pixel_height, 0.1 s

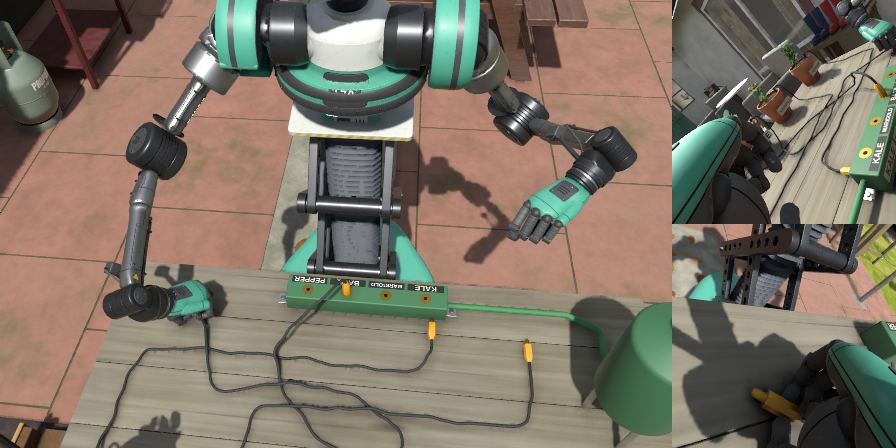R -337 1039 607, -1 100 2, 74 0 68, 4, tips 17 32 107, 18 60 108, 6 43 73, -10 40 66, -21 39 59. L 308 839 634, -33 91 -25, 75 41 53, 18, tips 17 -24 106, 17 -70 108, 6 -43 74, -10 -40 66, -21 -39 60. Base. Camera 1035, -3 78 63, 100 4 0

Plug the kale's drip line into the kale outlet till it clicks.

R195313000500500500497t502509495i502492495m500500498r500501498l500501498 L520239195500500500501t500500500i500500500m500499499r500499500l500500499 B500500500
